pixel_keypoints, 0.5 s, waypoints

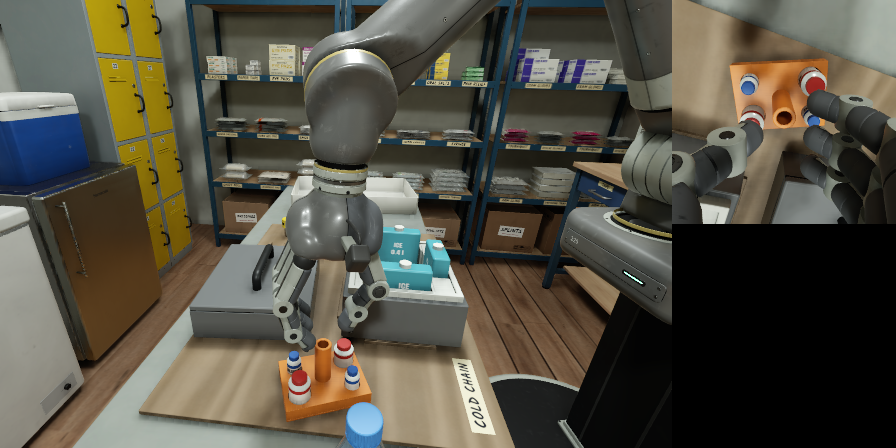R -13 122 445, -9 92 38, -98 -2 -20, 32, tips 0 -29 176, 30 26 178, 0 26 178, -30 26 178. Base. Camera 418, 2 -92 -39

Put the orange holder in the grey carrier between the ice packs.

R497557536504671530473674535t500504500i500496500m500496500r500496500 B500500500
